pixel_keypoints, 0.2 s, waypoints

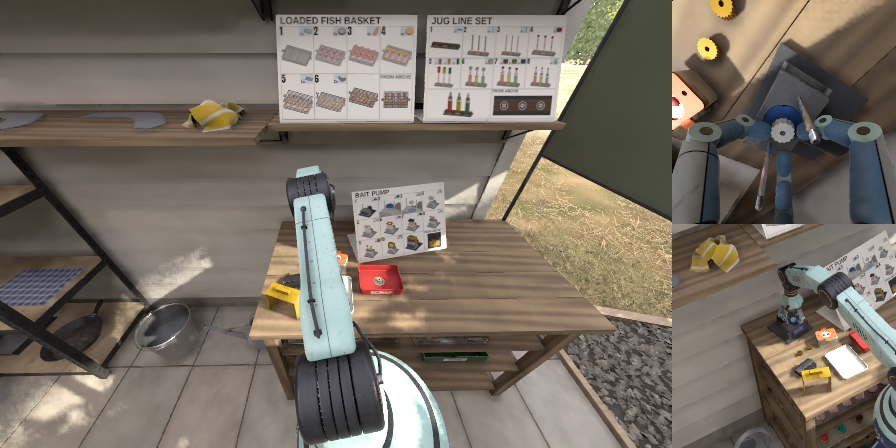R -84 34 1021, 0 80 60, -20 -59 78, 32, tips 0 -24 132, 21 12 133, -21 12 132. Base. Head -90 38. Camera 718, 0 -79 -61

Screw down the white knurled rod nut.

R477476504480514504478503504t500499500i500500500m500500500 B500500500
